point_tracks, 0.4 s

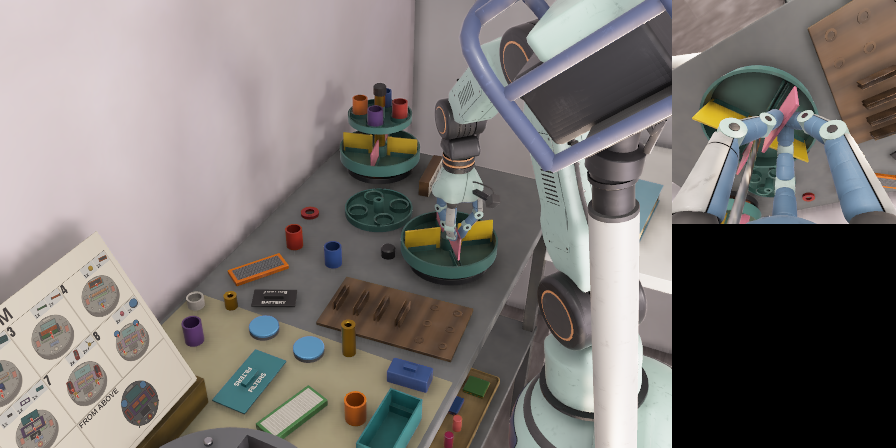R 235 16 1517, 6 82 57, -99 12 -8, 2, tips 0 -9 147, 6 6 146, -7 6 146. Base. Camera 1025, -3 -81 -58
0: (456.9, 178.7, 1.449)
1: (460.4, 230.3, 1.518)
2: (449.4, 231.6, 1.516)
3: (0.000, -0.009, 0.147)
4: (0.006, 0.006, 0.146)
5: (-0.007, 0.006, 0.146)
base: (0.000, 0.000, 0.000)

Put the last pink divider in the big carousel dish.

0: (460.2, 177.5, 1.452)
1: (462.6, 228.7, 1.522)
2: (452.7, 230.1, 1.520)
3: (0.000, 0.001, 0.142)
4: (-0.004, -0.002, 0.140)
5: (0.001, -0.002, 0.140)
